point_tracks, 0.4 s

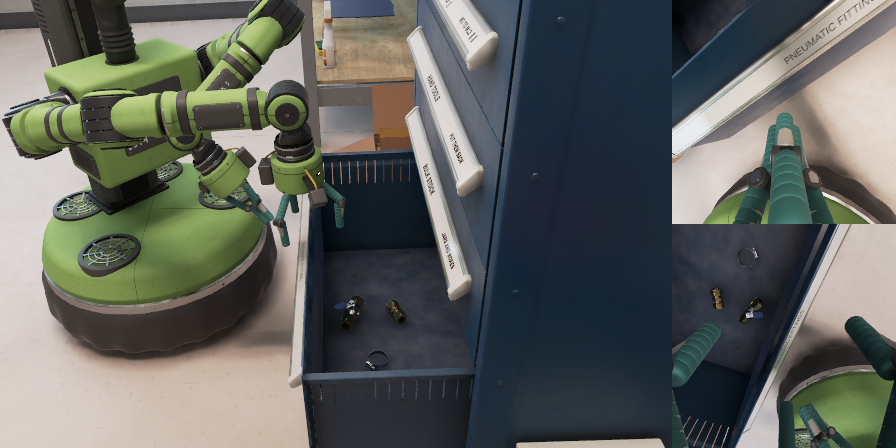R -50 6 1045, 10 82 56, -58 51 -63, 102. L -139 -15 1195, 62 67 41, -13 60 -79, 2. Camera 929, -4 -82 -57
0: (296.8, 166.6, 0.978)
1: (327.1, 209.3, 1.084)
2: (284.1, 245.2, 1.007)
10: (223.5, 173.0, 1.146)
11: (264.2, 218.6, 1.186)
12: (266.7, 212.1, 1.203)

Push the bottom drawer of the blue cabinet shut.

0: (296.6, 166.7, 0.978)
1: (327.0, 209.4, 1.084)
2: (284.0, 245.3, 1.007)
10: (246.4, 179.7, 1.152)
11: (294.7, 217.1, 1.186)
12: (296.2, 211.0, 1.201)
